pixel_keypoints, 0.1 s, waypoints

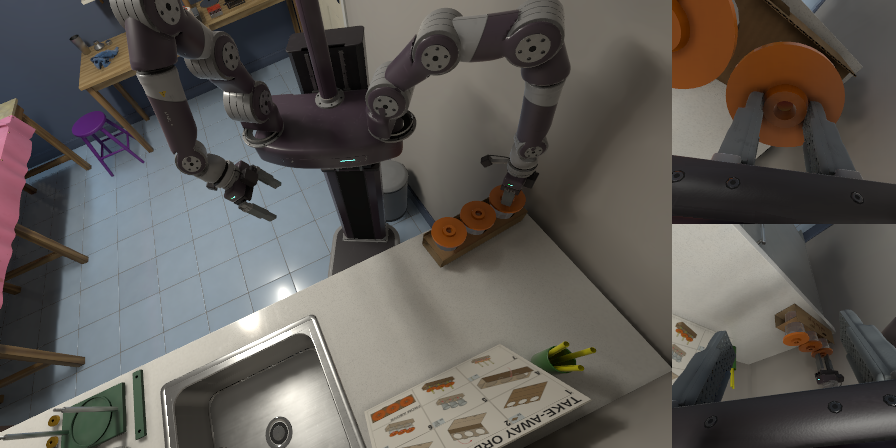R -169 -64 837, 68 38 63, 3 -87 49, 94. L 525 -85 949, 23 52 82, 59 -75 31, 38. Base. Camera 998, -18 -49 -85

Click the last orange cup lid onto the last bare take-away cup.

R396431502432490501439437500 L682414490675445489669462493 B500500500
